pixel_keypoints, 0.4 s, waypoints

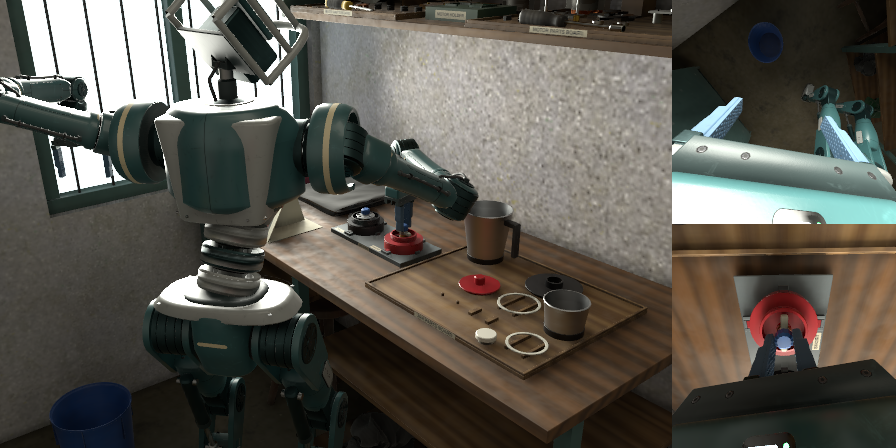R 185 1 1836, 3 92 38, -67 30 -68, 24. L -629 -130 1683, 2 93 37, 100 0 -8, 110. Base. Camera 779, -3 -93 -38

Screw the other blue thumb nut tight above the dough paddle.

R567437500571497497561502503 B500500500
